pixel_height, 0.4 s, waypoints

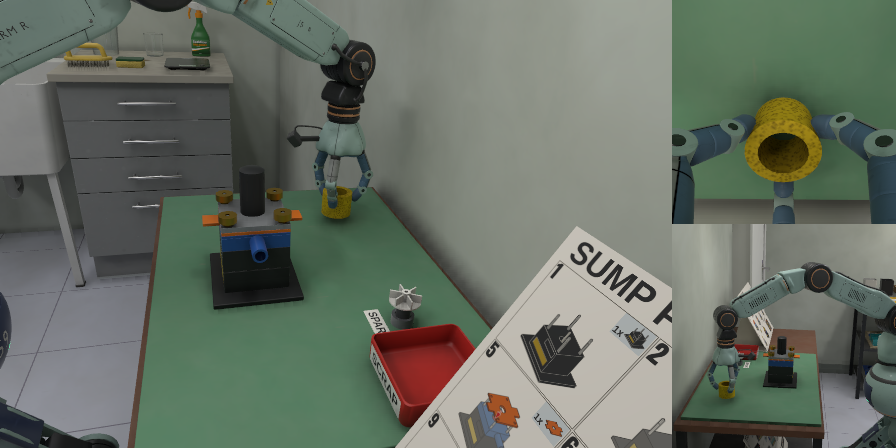R 24 373 877, -1 100 0, 25 0 97, 50, tips 0 -33 146, 28 16 146, -30 17 146. Base. Camera 435, 3 45 90, 100 -6 0

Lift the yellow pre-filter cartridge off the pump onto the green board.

R337201047501500499486t500503499i496498499m504498499 B500499500
